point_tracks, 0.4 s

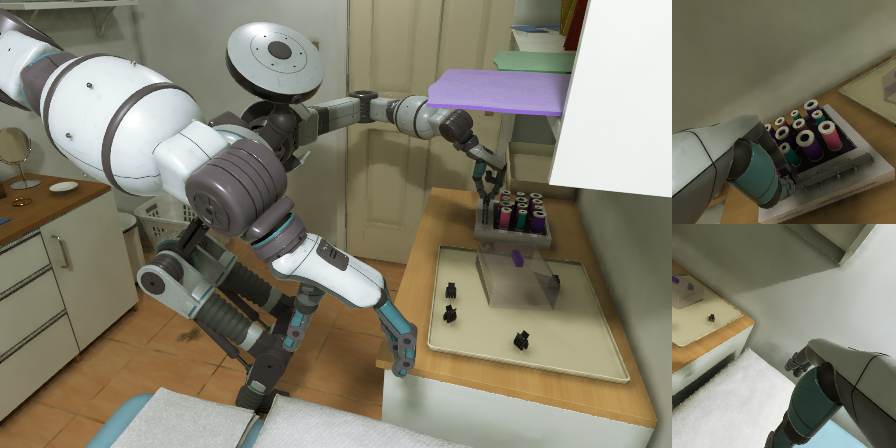R 12 159 592, 0 89 45, 98 9 -18, 119, tips 21 -14 152, 30 130 154, 6 130 155. L 508 -103 1525, 6 90 43, -98 -3 19, 0, tips 22 -41 153, 25 -69 155, 9 -56 79. Base. Camera 701, 0 -89 -45
0: (345.0, 267.5, 0.538)
1: (292.4, 338.8, 0.605)
2: (398.1, 353.8, 0.580)
3: (0.021, -0.014, 0.152)
4: (0.030, 0.130, 0.154)
5: (0.006, 0.130, 0.155)
10: (490.7, 157.5, 1.474)
11: (484.4, 192.2, 1.527)
12: (490.8, 192.2, 1.523)
13: (0.022, -0.041, 0.153)
14: (0.025, -0.069, 0.155)
15: (0.009, -0.056, 0.079)
base: (0.000, 0.000, 0.000)

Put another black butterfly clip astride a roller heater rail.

0: (345.1, 267.5, 0.538)
1: (292.4, 338.8, 0.605)
2: (398.1, 353.8, 0.580)
10: (487.4, 163.7, 1.484)
11: (483.5, 197.9, 1.537)
12: (489.8, 197.6, 1.533)
13: (0.023, -0.053, 0.150)
14: (0.027, -0.058, 0.152)
